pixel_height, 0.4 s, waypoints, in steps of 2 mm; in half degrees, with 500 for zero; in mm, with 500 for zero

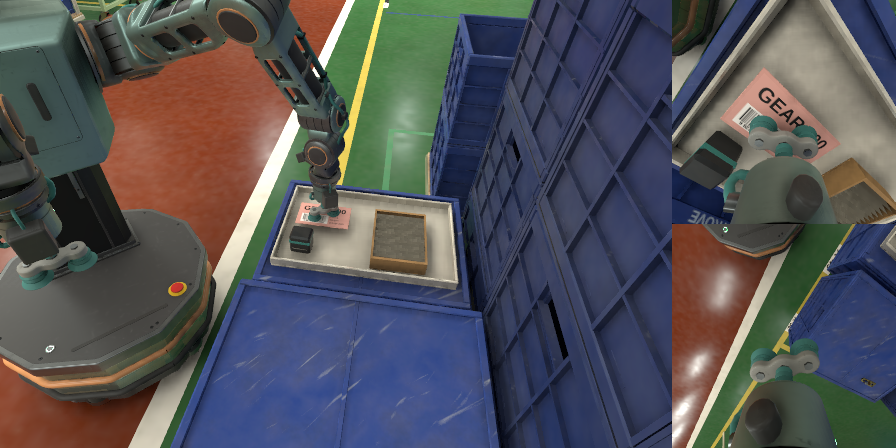R -319 377 310, 0 100 0, 81 0 59, 40. L -12 645 713, 0 100 0, 93 0 37, 0. Camera 1137, 2 69 73, 100 -3 0

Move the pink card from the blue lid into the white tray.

R060269380 L323222233500500499500
